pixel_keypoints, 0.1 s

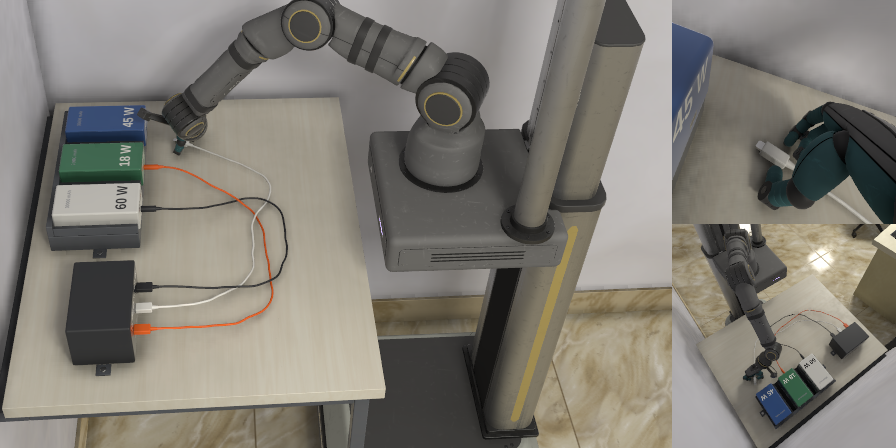R -305 -161 1972, -32 59 74, 39 -63 67, 16, tips 14 19 90, 14 60 91, 5 36 62. Base. Camera 1281, 5 -71 -70

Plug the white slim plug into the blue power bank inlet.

R362322501346388502353376500t500500500i500500501m500500499
